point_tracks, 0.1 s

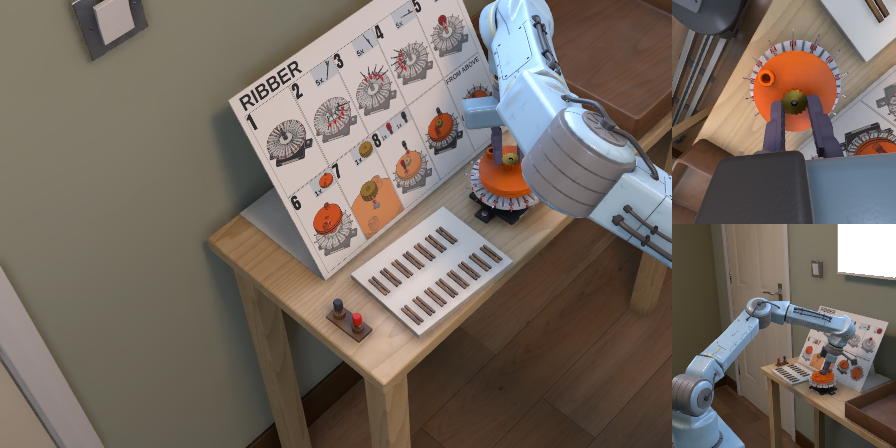R 265 -104 1420, 10 87 49, -99 11 0, 23. Camera 1887, -8 -64 -77
0: (516.0, 74.5, 1.361)
1: (531.6, 150.2, 1.420)
2: (502.0, 153.6, 1.420)

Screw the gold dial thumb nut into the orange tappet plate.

0: (518.9, 74.5, 1.360)
1: (523.3, 151.8, 1.419)
2: (509.5, 152.3, 1.421)
